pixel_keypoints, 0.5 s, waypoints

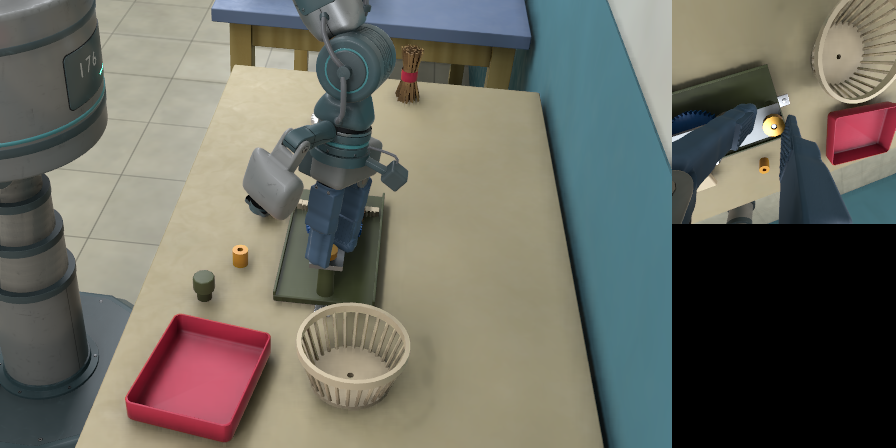R -19 36 1095, -17 87 47, -59 29 -75, 35. Camera 771, 5 -80 -60

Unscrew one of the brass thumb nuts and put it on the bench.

R500417494500539493454532517
